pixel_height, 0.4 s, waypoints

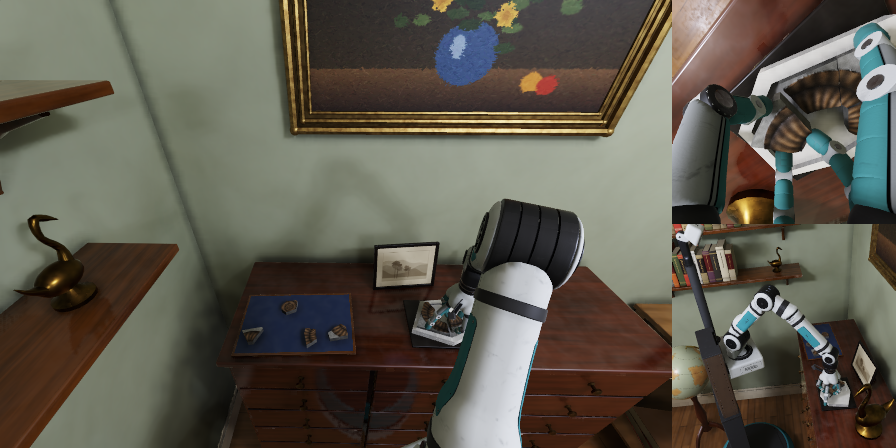R 377 746 547, -1 100 0, 13 0 99, 45, tips 0 -30 146, 89 -29 145, 18 25 146, -18 25 147, -89 -29 145. Base. Camera 813, 0 56 83, 100 0 0

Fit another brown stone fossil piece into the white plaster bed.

R455320068500499499485t500511495i500500500m493491496r507493497l500500500 B500500500
